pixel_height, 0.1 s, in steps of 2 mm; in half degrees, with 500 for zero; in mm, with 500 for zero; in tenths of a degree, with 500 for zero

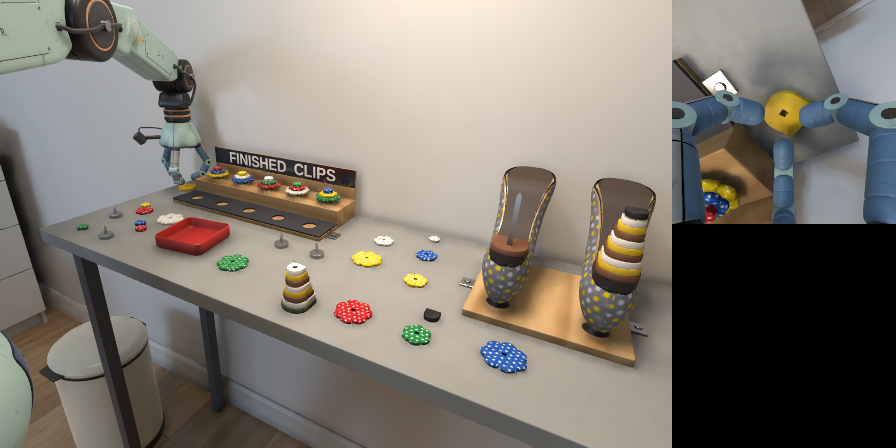R -375 314 984, -1 100 -2, -1 2 100, 31, tips 0 -26 133, 19 11 131, -20 11 131. Base. Camera 1136, 1 40 92, 100 -2 0

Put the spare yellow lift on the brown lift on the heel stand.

R185182408500500500520t500492502i510506503m490506502 B500500500
